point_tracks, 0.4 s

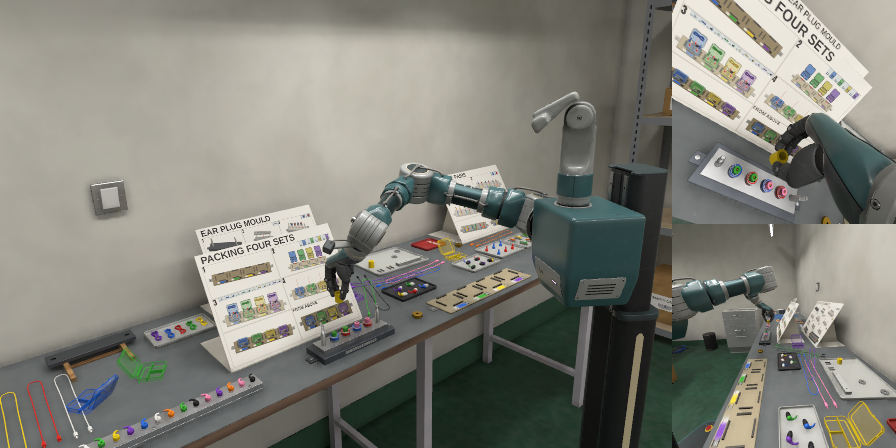R 7 180 1283, 2 96 28, -58 -22 79, 14, tips 15 31 124, 24 59 125, 6 60 125, -10 43 56, -22 42 51. Base. Camera 668, -5 -96 -27
0: (336.8, 248.4, 1.249)
1: (341.4, 294.1, 1.270)
2: (333.9, 289.8, 1.297)
3: (0.015, 0.031, 0.124)
4: (0.024, 0.059, 0.125)
5: (0.006, 0.060, 0.125)
6: (-0.010, 0.043, 0.056)
7: (-0.022, 0.042, 0.051)
base: (0.000, 0.000, 0.000)

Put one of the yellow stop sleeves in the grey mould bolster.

0: (320.6, 264.0, 1.196)
1: (323.7, 310.5, 1.221)
2: (319.1, 307.6, 1.237)
3: (0.016, 0.047, 0.119)
4: (0.022, 0.052, 0.123)
5: (0.006, 0.053, 0.122)
6: (-0.010, 0.043, 0.055)
7: (-0.021, 0.041, 0.051)
